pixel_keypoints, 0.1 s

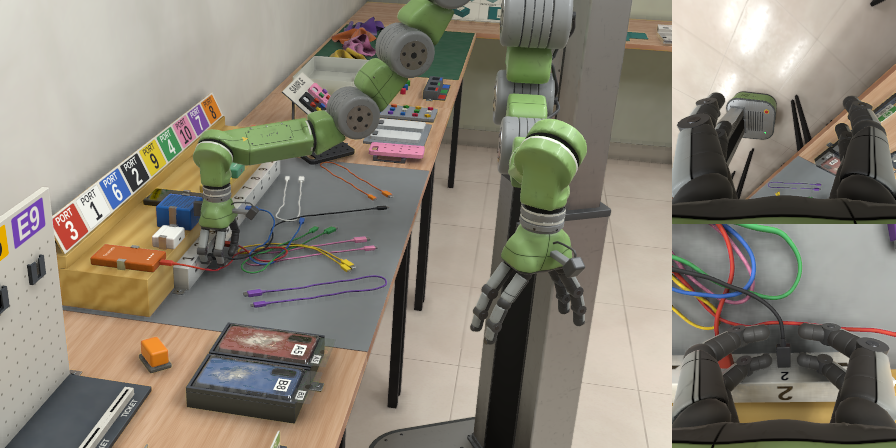R -254 79 1952, -1 91 41, -21 40 -89, 27, tips 18 -21 131, 18 22 131, -18 22 131, -18 -22 131. L 277 138 1278, -3 91 41, -93 13 -36, 126, tips 18 74 147, 18 -74 147, -18 -74 147, -18 74 147. Base. Camera 893, 3 -91 -41

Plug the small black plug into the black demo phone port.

R382477500388545498382557501t500500500i500499500m500500500r500500500 B500500500
